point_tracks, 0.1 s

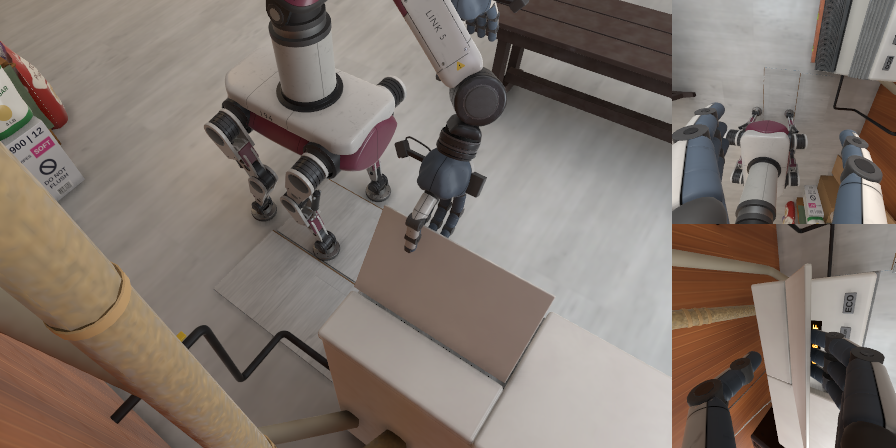R 139 19 812, -25 84 48, 57 -27 78, 53, tips 0 -36 145, 23 35 146, 0 35 146, -23 35 146. L 238 -327 947, 8 58 81, -61 67 -42, 126, tips 0 76 145, 23 -74 147, 0 -74 147, -23 -74 147. Camera 1519, -8 -58 -81
0: (447.3, 167.8, 0.755)
1: (410.9, 241.4, 0.784)
2: (430.6, 228.2, 0.840)
3: (0.000, -0.036, 0.145)
4: (0.023, 0.035, 0.146)
5: (0.000, 0.035, 0.146)
6: (-0.023, 0.035, 0.146)
10: (470.8, -12.4, 0.850)
11: (441.5, 69.9, 0.916)
12: (480.8, 29.2, 0.978)
13: (0.000, 0.076, 0.145)
14: (0.023, -0.074, 0.147)
15: (0.000, -0.074, 0.147)
16: (-0.023, -0.074, 0.147)

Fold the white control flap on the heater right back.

0: (431.4, 176.5, 0.712)
1: (394.0, 253.7, 0.744)
2: (416.1, 238.3, 0.799)
4: (0.023, 0.034, 0.147)
5: (0.000, 0.034, 0.147)
6: (-0.023, 0.034, 0.147)
10: (470.9, -12.3, 0.850)
11: (441.6, 70.0, 0.916)
12: (480.9, 29.2, 0.978)
